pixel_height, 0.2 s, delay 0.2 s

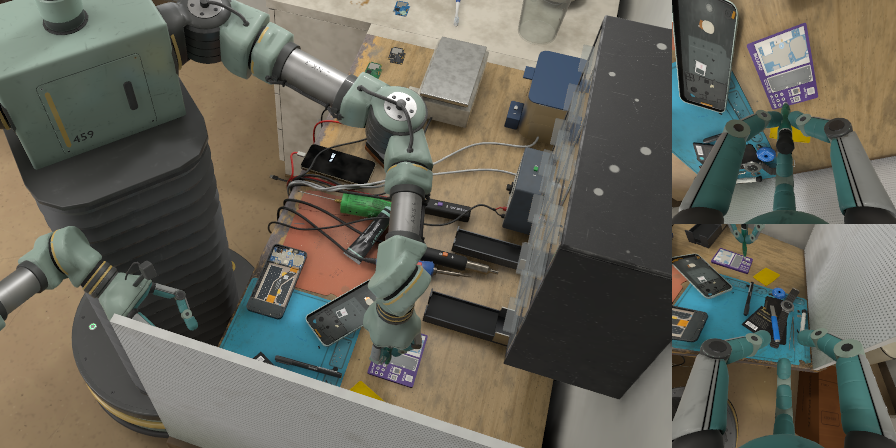R -249 1118 552, 78 50 -38, -51 15 -85, 36, tips 0 -26 146, 23 13 147, -22 12 146. L 108 1168 554, 0 100 0, 99 0 -10, 7, tips 0 14 146, 10 -5 147, -8 -3 146. Base. Camera 1259, 1 82 58, 100 -1 0

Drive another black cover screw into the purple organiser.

R180336141500500500501t500501500i499500499m500500500 L387346101500500500511t499472482i479519482m520518482 B500500500
